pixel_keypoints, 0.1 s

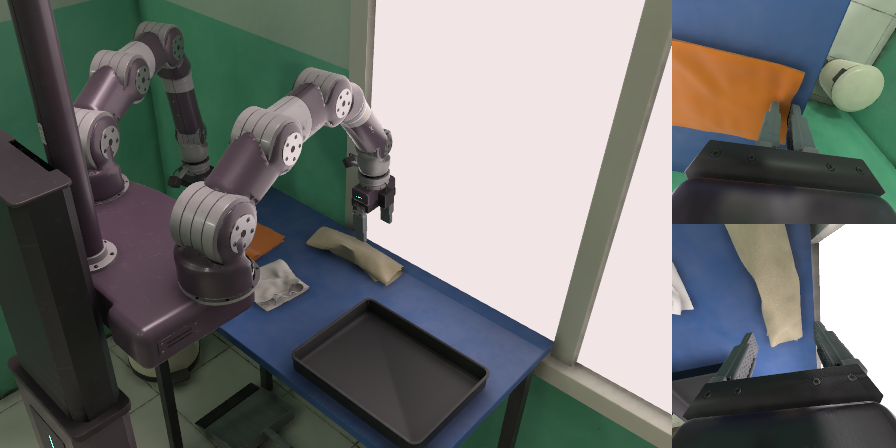R 86 4 1605, 3 79 62, 68 -47 56, 78. L -344 -34 1825, 3 84 55, -78 -32 53, 15. Base. Camera 1041, 1 -82 -58

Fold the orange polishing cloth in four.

R536437500 L362420499365479498372483501 B500500500
